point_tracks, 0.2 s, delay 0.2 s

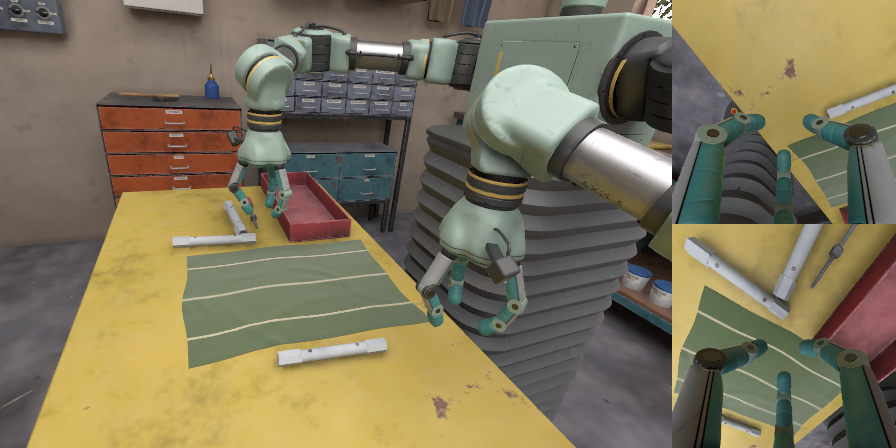R -139 -34 704, -8 90 43, 92 -9 37, 42, tips 0 -30 146, 25 14 147, -25 14 146. L 155 109 454, -8 90 42, -93 8 -35, 50, tips 0 33 147, 28 -17 147, -28 -16 147. Base. Camera 373, 8 -90 -42
0: (263.6, 144.1, 0.652)
1: (247.6, 206.5, 0.692)
2: (279.4, 204.2, 0.715)
3: (0.000, -0.030, 0.146)
4: (0.025, 0.014, 0.147)
5: (-0.025, 0.014, 0.146)
10: (482.9, 223.6, 0.403)
11: (435.2, 314.5, 0.441)
12: (480.3, 305.4, 0.466)
13: (0.000, 0.033, 0.147)
14: (0.028, -0.017, 0.147)
15: (-0.028, -0.016, 0.147)
base: (0.000, 0.000, 0.000)

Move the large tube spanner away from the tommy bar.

0: (239.6, 133.8, 0.727)
1: (224.5, 191.1, 0.764)
2: (257.7, 188.8, 0.792)
3: (0.000, -0.033, 0.146)
4: (0.029, 0.017, 0.147)
5: (-0.029, 0.017, 0.146)
10: (482.3, 223.0, 0.404)
11: (434.8, 313.9, 0.442)
12: (479.9, 304.8, 0.467)
